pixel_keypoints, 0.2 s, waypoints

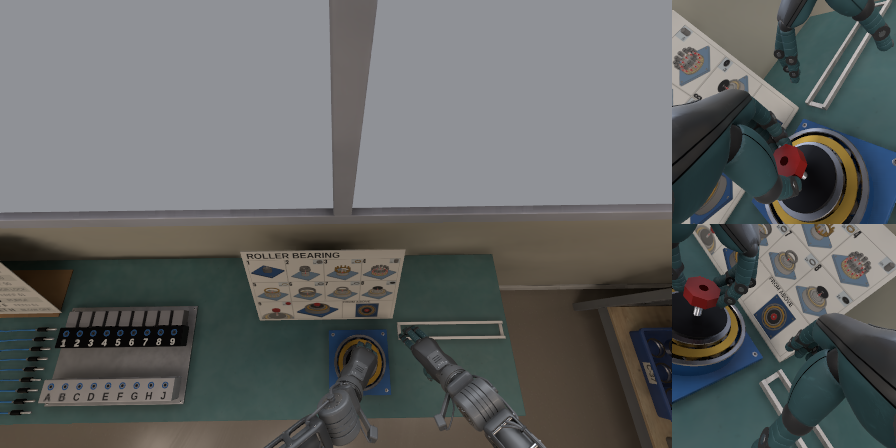R 218 358 817, -1 36 93, -52 -80 30, 96, tips 15 -14 122, 21 108 123, 4 108 124, -12 109 121. L 71 378 811, 0 36 93, -51 80 -31, 30, tips 15 -23 124, 21 -69 126, 4 -68 125, -13 -62 122. Base. Head 0 69. Camera 1001, 0 -36 -93

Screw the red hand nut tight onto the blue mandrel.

R592698500t500500500i500500500m500500500r500500500 L529713504522716506528698501t502480494i500514497m500506498r500500500 B500500500
